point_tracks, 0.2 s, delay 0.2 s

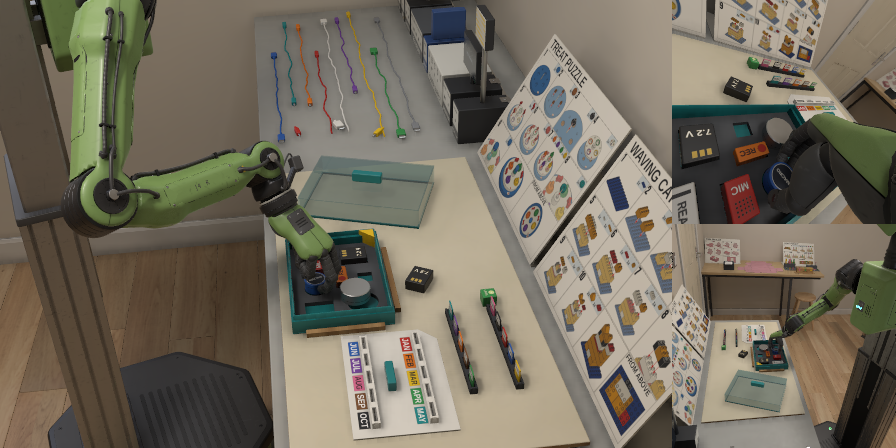R -35 93 1534, 4 81 59, 72 39 -58, 32, tips 15 23 124, 23 69 125, 6 70 125, -10 43 56. Base. Camera 1789, -5 -83 -55
0: (310.9, 220.4, 1.464)
1: (304.1, 270.6, 1.549)
2: (325.3, 283.2, 1.520)
3: (0.015, 0.023, 0.124)
4: (0.023, 0.069, 0.125)
5: (0.006, 0.070, 0.125)
6: (-0.010, 0.043, 0.056)
base: (0.000, 0.000, 0.000)

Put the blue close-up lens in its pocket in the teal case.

0: (311.9, 225.2, 1.468)
1: (307.6, 276.5, 1.549)
2: (322.7, 285.7, 1.528)
3: (0.016, 0.037, 0.121)
4: (0.023, 0.062, 0.124)
5: (0.007, 0.064, 0.123)
